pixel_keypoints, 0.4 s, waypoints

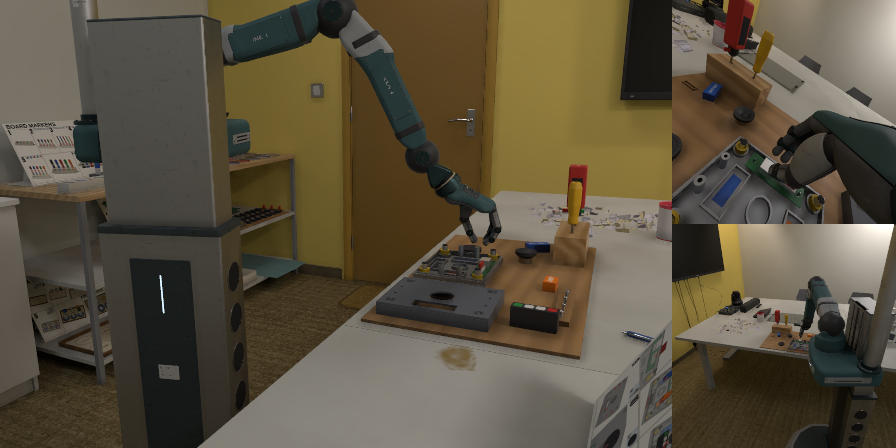R 332 32 1294, 15 90 40, 92 2 -38, 11, tips 15 34 124, 24 60 125, 6 60 126. Base. Camera 416, -1 -97 -22

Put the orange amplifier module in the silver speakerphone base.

R639447500633519501651519499t500500500i500500500m500500500 B454499536
